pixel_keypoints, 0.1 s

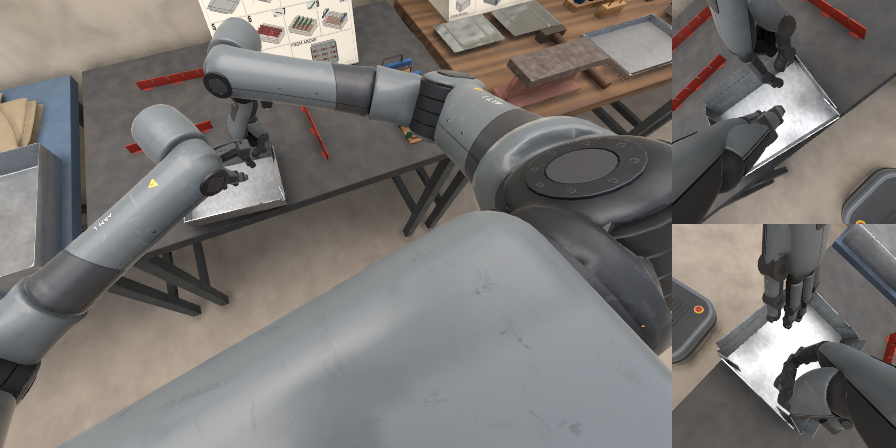R -155 -185 678, 45 20 87, -80 52 30, 0, tips 36 77 94, 30 110 121, 6 40 65, -13 37 60. L -211 -23 601, 18 79 58, 32 51 -80, 28, tips 58 -103 74, 33 -143 97, 6 -153 101, -22 -144 97. Base. Camera 1457, 0 -42 -91

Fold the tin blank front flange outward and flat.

R394341499t500500500i500500500m500500500r500499500 L372382522398473505397458515t500500501i500499500m500500500r500500500 B500500500
